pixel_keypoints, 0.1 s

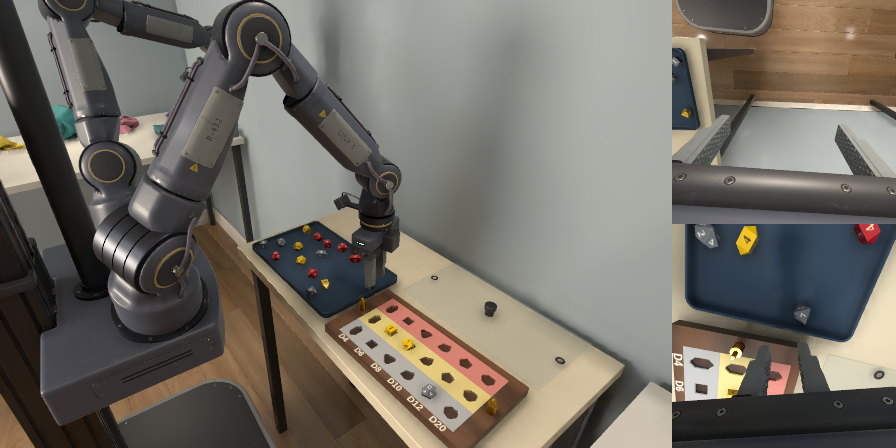R 82 106 854, 2 87 49, 58 -42 70, 28. L -306 -270 1146, 2 87 49, -53 -41 74, 110. Base. Camera 1363, -2 -87 -49

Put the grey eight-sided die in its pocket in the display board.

R533494537528574534537557535 B500500500
